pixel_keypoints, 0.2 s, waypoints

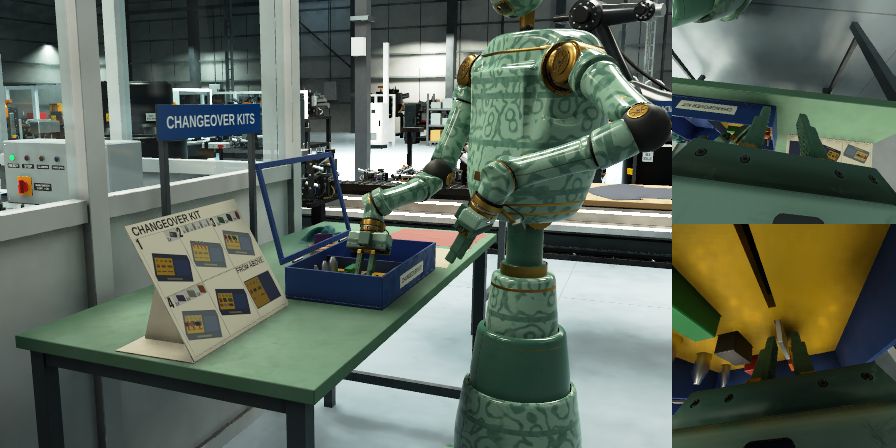R 71 140 1811, -20 93 -30, 91 6 -40, 20. L 269 69 1546, -40 81 42, -56 15 -82, 37. Base. Camera 504, -1 -98 -17

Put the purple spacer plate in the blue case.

R534510500 L644479500
